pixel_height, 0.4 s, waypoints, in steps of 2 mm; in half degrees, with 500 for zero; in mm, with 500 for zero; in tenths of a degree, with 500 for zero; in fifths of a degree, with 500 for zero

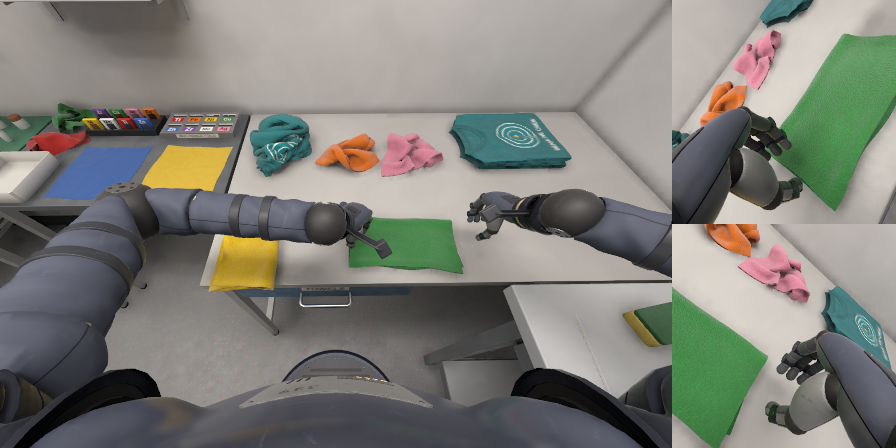R 338 493 325, 0 100 0, 0 0 100, 35, tips 15 22 124, 21 72 125, 4 72 125, -12 73 122, -28 75 109. L 54 529 319, 3 100 4, -51 5 -86, 35, tips 15 -22 125, 21 -72 125, 4 -72 125, -13 -72 122, -28 -74 109. Base. Head 0 56. Camera 1427, 0 83 56, 100 0 0

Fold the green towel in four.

R498203484500499500499t500500500i500500500m500499500r500499500l500499500 L355231448504556496498t500498500i500501500m500501500r500501500l500500500 B500500500
